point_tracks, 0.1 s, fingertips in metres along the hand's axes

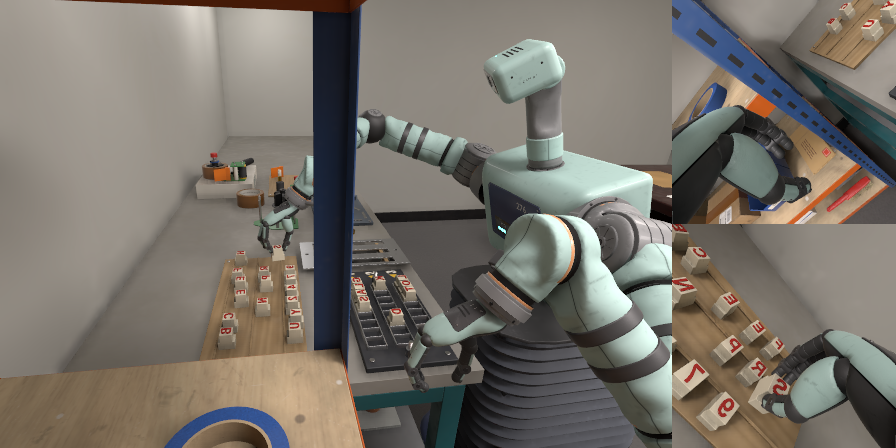R -141 56 904, -2 93 38, -98 6 -21, 17, tips 12 25 104, 18 54 106, 3 55 105. L 130 190 470, -2 93 38, 99 -4 15, 34, tips 13 -16 104, 18 -63 106, 4 -63 105. Base. Camera 470, 2 -93 -37
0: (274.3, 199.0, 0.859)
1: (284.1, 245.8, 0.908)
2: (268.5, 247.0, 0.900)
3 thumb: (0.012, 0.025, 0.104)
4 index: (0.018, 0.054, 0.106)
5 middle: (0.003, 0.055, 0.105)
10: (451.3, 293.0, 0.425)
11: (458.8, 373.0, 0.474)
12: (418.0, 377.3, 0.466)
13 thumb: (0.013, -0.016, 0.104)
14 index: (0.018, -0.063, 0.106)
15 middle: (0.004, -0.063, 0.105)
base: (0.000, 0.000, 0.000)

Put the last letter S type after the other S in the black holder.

0: (292.1, 202.8, 0.820)
1: (298.2, 251.8, 0.867)
2: (288.5, 252.5, 0.863)
3 thumb: (0.014, 0.035, 0.101)
4 index: (0.018, 0.045, 0.103)
5 middle: (0.003, 0.052, 0.103)
10: (451.6, 293.3, 0.424)
11: (459.1, 373.2, 0.473)
12: (418.1, 377.6, 0.465)
14 index: (0.018, -0.062, 0.106)
